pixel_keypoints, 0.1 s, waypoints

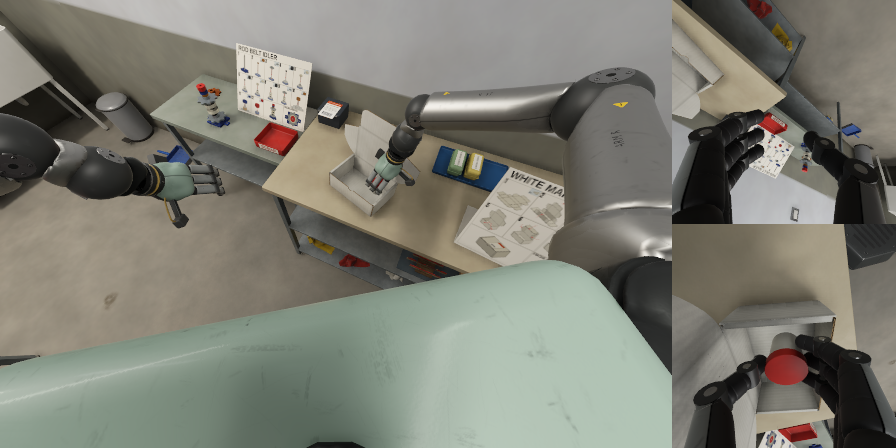R 158 -148 810, -13 36 92, -69 64 -34, 39, tips 0 -28 145, 23 22 146, 0 29 147, -23 24 146. L -332 -92 564, 9 -7 99, -96 27 11, 44, tips 0 32 145, 23 -31 147, 0 -30 146, -23 -30 146. Base. Head -11 62. Camera 768, 0 -47 -88

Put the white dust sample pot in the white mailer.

R552422554544444543537454551t500508498i500500499m500489498r500497499 L329435500356450500382438499t500500500i500499500m500500500 B501500500 E498498
